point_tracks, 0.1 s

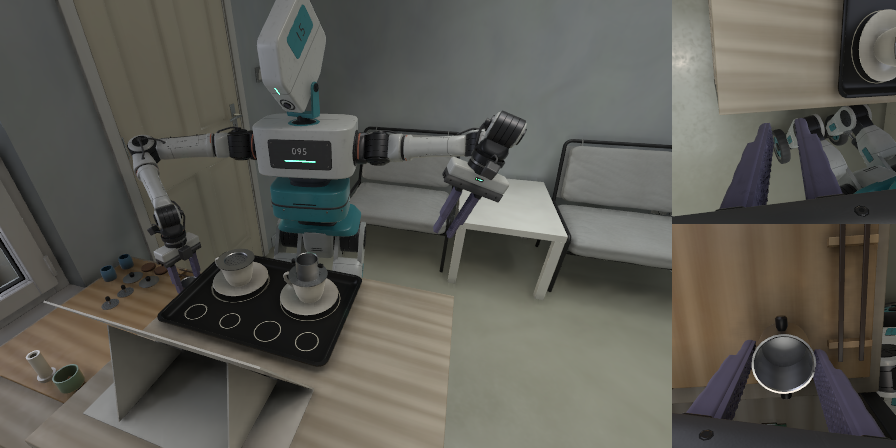R -486 200 1122, 2 86 51, 52 -45 73, 59. L 264 13 824, -31 79 53, -93 -35 -2, 24. Base. Camera 1438, -3 -86 -50
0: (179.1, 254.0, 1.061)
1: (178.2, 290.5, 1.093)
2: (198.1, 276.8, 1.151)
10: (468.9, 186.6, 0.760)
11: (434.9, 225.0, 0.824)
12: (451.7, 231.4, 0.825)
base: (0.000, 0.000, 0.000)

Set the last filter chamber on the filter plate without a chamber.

0: (176.6, 246.3, 1.047)
1: (177.2, 282.7, 1.082)
2: (194.9, 270.8, 1.133)
10: (468.8, 186.4, 0.760)
11: (434.9, 224.9, 0.824)
12: (451.6, 231.3, 0.825)
